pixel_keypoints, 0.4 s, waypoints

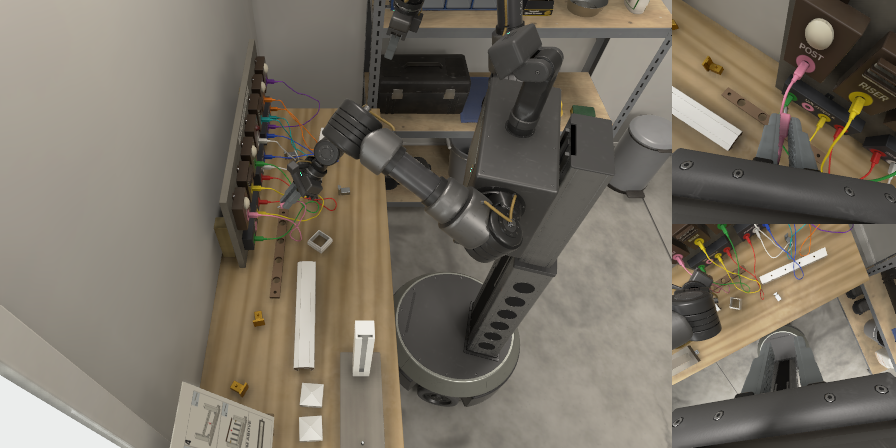R 141 -444 1249, -20 53 83, 27 -78 56, 26. L -142 -62 1398, -61 65 46, -38 -74 55, 12. Base. Camera 2101, 0 -59 -81

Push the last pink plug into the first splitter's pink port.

R568177500 L468453554444481558444489563
